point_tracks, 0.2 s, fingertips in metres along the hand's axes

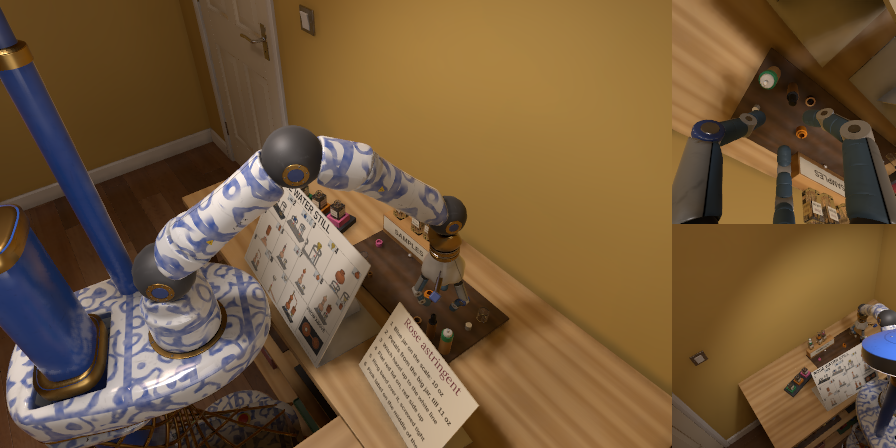R 237 164 1044, 12 72 68, -64 -47 60, 49, tips 0 -32 147, 28 16 147, -28 17 147. Base. Camera 978, -4 -74 -68
0: (442.8, 260.8, 0.962)
1: (452.9, 305.2, 1.023)
2: (428.7, 287.8, 1.065)
3 thumb: (0.000, -0.032, 0.147)
4 index: (0.028, 0.016, 0.147)
5 middle: (-0.028, 0.017, 0.147)
base: (0.000, 0.000, 0.000)

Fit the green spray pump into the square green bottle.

0: (454.2, 280.9, 0.938)
1: (461.3, 325.8, 0.999)
2: (435.6, 307.3, 1.039)
4 index: (0.029, 0.016, 0.147)
base: (0.000, 0.000, 0.001)
